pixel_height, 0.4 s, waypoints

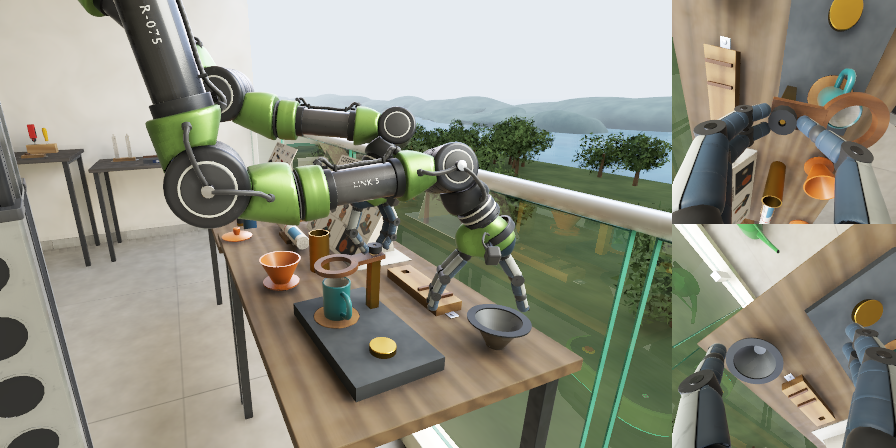R 234 333 586, -1 100 1, -99 -1 11, 126, tips 0 -75 146, 12 74 146, -12 74 146. L 75 295 763, 10 99 5, -87 11 -48, 28, tips 0 23 146, 12 -23 147, -12 -22 146. Base. Camera 471, 0 31 95, 100 1 0

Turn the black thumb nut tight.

R476300139500500500500t500501500i500500500m500499500 L373242177500421499513t500507500i500496500m500495500 B500500500
